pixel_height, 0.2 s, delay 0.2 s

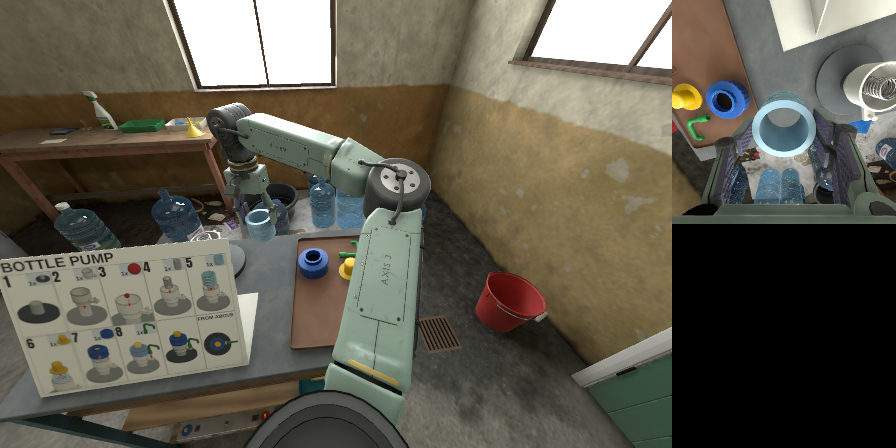R -214 386 486, 0 100 -1, -99 1 16, 71. Base. Camera 584, 0 65 76, 100 0 0

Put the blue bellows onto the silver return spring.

R218213211501500500497 B500500500
